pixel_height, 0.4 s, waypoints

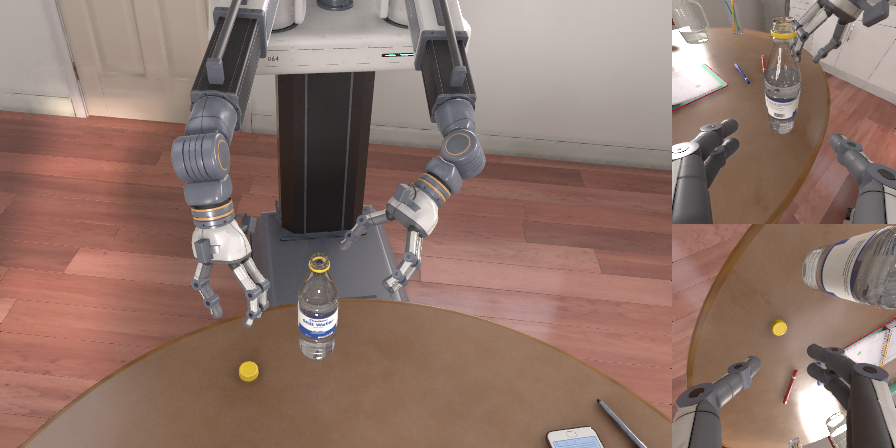R -129 695 592, 17 92 -36, 88 -31 -37, 50, tips 0 -34 146, 12 33 147, -12 33 147. L 83 686 698, -64 56 -53, -63 2 78, 100, tips 0 59 146, 12 -58 147, -12 -58 147. Camera 819, 3 65 76, 100 -4 0

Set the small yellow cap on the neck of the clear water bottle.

R239337075505478526499t500500500i500499500m500499500 L354280107497500507501t500500500i500499500m500499500
